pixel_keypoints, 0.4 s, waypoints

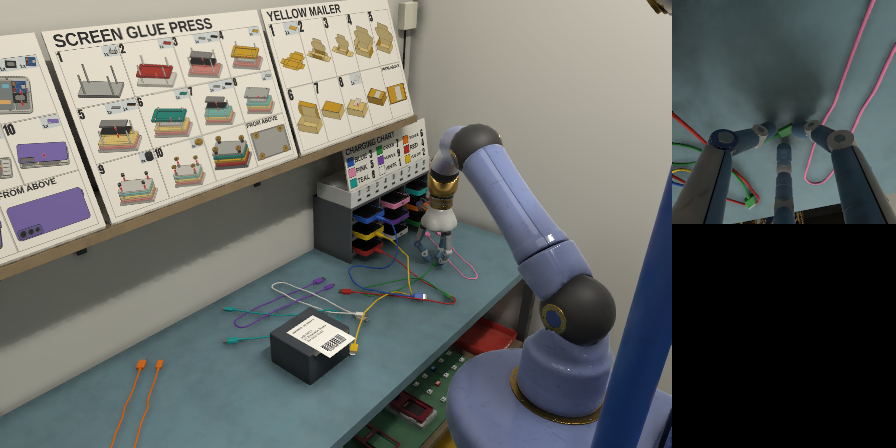R 263 89 1468, -2 91 41, 100 5 -7, 21, tips 0 -19 147, 16 9 147, -16 9 146. Base. Camera 759, 0 -89 -45

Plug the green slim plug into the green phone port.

R602490502588551502606552502i500500500m500500500 B500500500
